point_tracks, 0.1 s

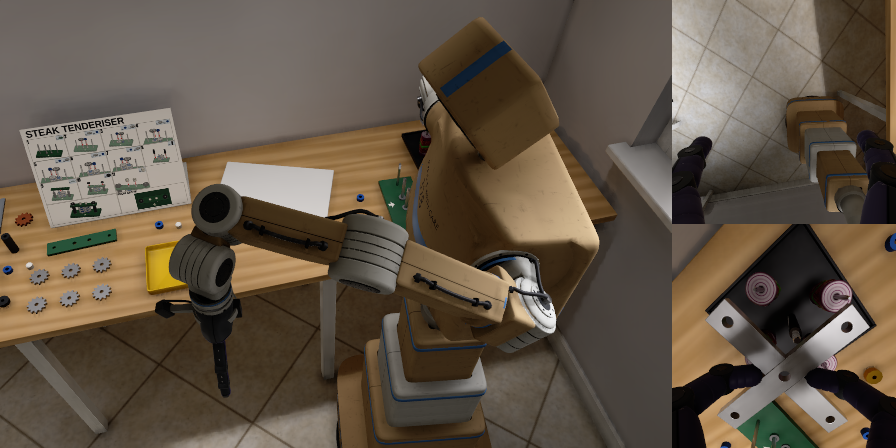R 340 -335 1817, -2 63 77, 88 37 -28, 34, tips 0 -25 130, 0 25 130. L -179 202 928, -1 64 77, -8 -77 63, 126, tips 0 75 146, 0 -74 147. Base. Camera 1336, 1 -64 -77
0: (446.8, 89.0, 1.724)
1: (432.5, 116.7, 1.825)
2: (448.2, 122.1, 1.809)
3: (0.000, -0.025, 0.130)
4: (0.000, 0.025, 0.130)
10: (215.2, 307.8, 0.835)
11: (228.3, 307.4, 0.974)
12: (224.2, 387.9, 0.882)
13: (0.000, 0.075, 0.146)
14: (0.000, -0.074, 0.147)
base: (0.000, 0.000, 0.000)

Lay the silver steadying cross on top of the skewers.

0: (450.6, 89.7, 1.721)
1: (438.5, 118.2, 1.820)
2: (449.9, 122.4, 1.807)
3: (0.000, -0.020, 0.127)
4: (0.000, 0.017, 0.127)
10: (215.1, 307.9, 0.835)
11: (228.3, 307.3, 0.974)
12: (224.2, 387.9, 0.882)
